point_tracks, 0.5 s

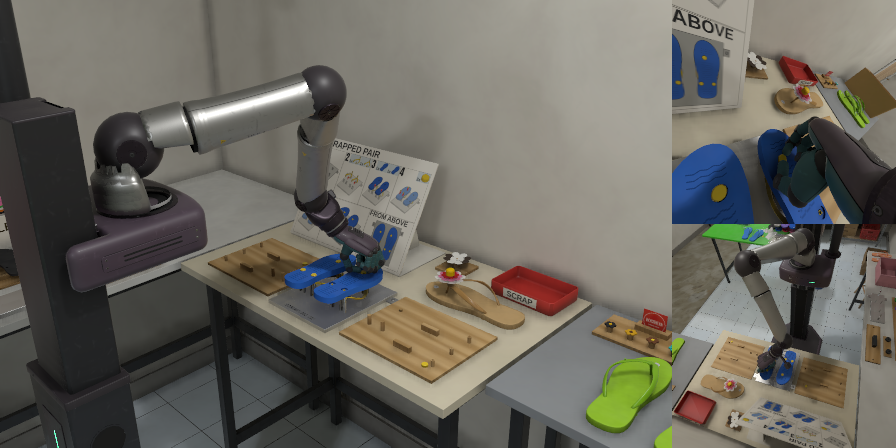R 67 122 1653, 4 92 39, 99 1 -13, 2, tips 17 34 106, 18 58 107, 7 45 65, -10 42 58, -22 41 53. Base. Camera 800, -3 -92 -38
0: (361.6, 227.9, 1.606)
1: (358.4, 274.3, 1.654)
2: (367.7, 274.4, 1.651)
3: (0.017, 0.034, 0.106)
4: (0.018, 0.058, 0.107)
5: (0.007, 0.045, 0.065)
6: (-0.010, 0.042, 0.058)
7: (-0.022, 0.041, 0.053)
base: (0.000, 0.000, 0.000)

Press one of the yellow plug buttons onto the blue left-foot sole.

0: (361.1, 231.3, 1.609)
1: (358.2, 277.5, 1.657)
2: (366.6, 277.7, 1.654)
3: (0.016, 0.035, 0.106)
4: (0.019, 0.053, 0.106)
5: (0.006, 0.045, 0.065)
6: (-0.010, 0.041, 0.059)
7: (-0.021, 0.041, 0.053)
